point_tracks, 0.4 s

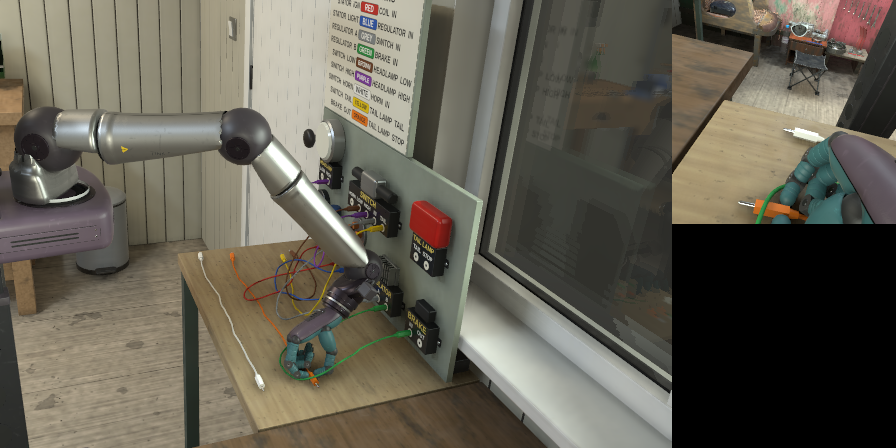R -49 292 1214, 1 100 -5, -96 -1 -29, 2, tips 18 33 106, 18 56 108, 6 44 74, -10 40 66, -21 39 60. Base. Camera 742, 7 -92 -39
0: (308.3, 314.6, 1.220)
1: (314.3, 378.9, 1.217)
2: (302.8, 379.6, 1.211)
3: (0.018, 0.033, 0.106)
4: (0.018, 0.056, 0.108)
5: (0.006, 0.044, 0.074)
6: (-0.010, 0.040, 0.066)
7: (-0.021, 0.039, 0.060)
base: (0.000, 0.000, 0.000)

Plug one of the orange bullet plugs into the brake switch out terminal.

0: (308.7, 314.1, 1.220)
1: (313.9, 378.5, 1.217)
2: (303.6, 379.1, 1.211)
3: (0.018, 0.039, 0.104)
4: (0.020, 0.051, 0.106)
5: (0.006, 0.044, 0.070)
6: (-0.010, 0.040, 0.062)
7: (-0.020, 0.039, 0.055)
